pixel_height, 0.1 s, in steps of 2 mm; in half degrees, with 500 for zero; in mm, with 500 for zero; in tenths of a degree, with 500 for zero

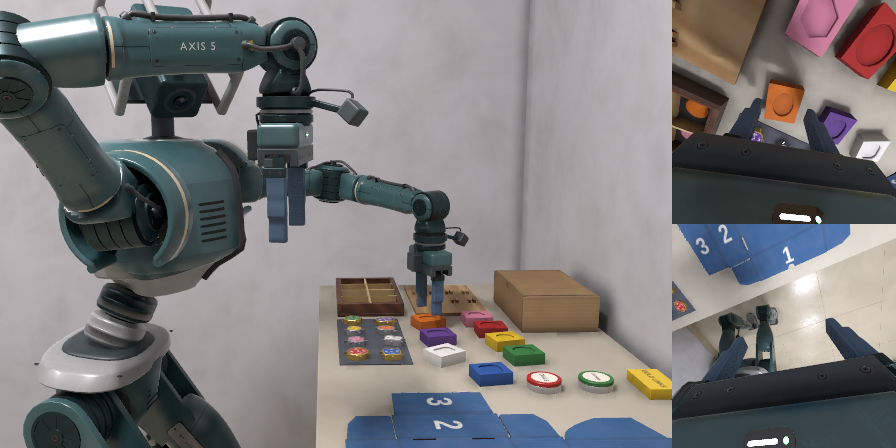R -59 133 823, 0 100 0, -12 0 -99, 110. L 192 398 1390, 0 100 0, 32 0 -95, 59. Base. Camera 1246, 0 16 99, 100 1 0

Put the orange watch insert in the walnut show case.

R287222557 L427309418500499500500
